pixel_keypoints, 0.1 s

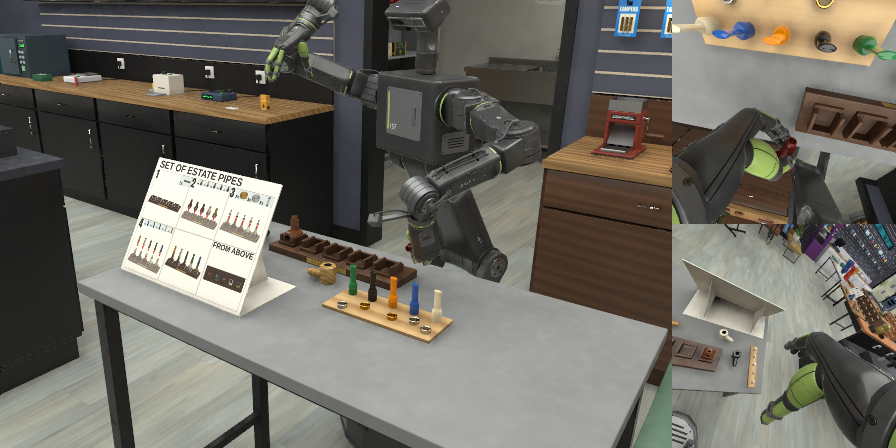R -124 -416 1743, -1 94 34, -84 18 -51, 96, tips 15 -12 123, 21 106 124, 4 106 125, -13 107 122, -28 104 102. L 188 50 1472, -2 2 100, -32 -95 2, 15, tips 16 -33 124, 24 -62 125, 6 -63 125, -10 -43 56, -22 -42 51. Base. Camera 642, 1 -94 -34

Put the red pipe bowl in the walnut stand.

R454213500 L576527505572519504574532505t503476490i498512496m499513495r500500501l500500500 B500500500
